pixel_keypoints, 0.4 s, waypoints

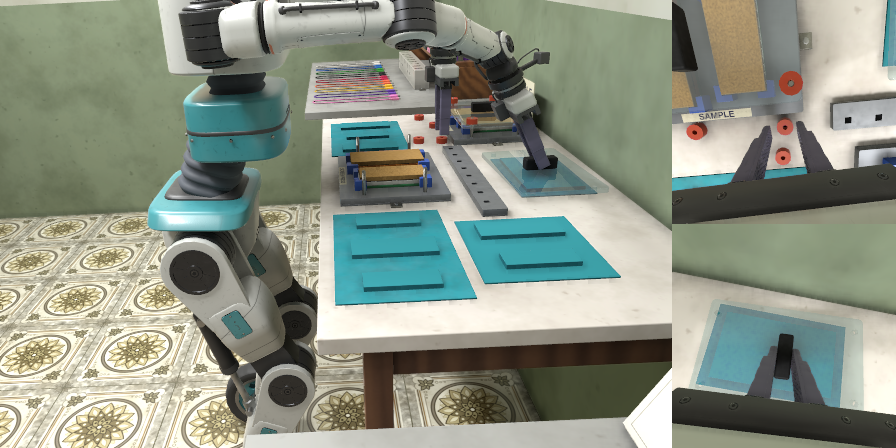R 433 -137 1268, 48 80 37, 6 40 -92, 23. L 276 -250 1551, 5 92 40, 6 40 -92, 41. Base. Camera 437, -5 -92 -40

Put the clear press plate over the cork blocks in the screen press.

R680311491697383489703389495 B500500500
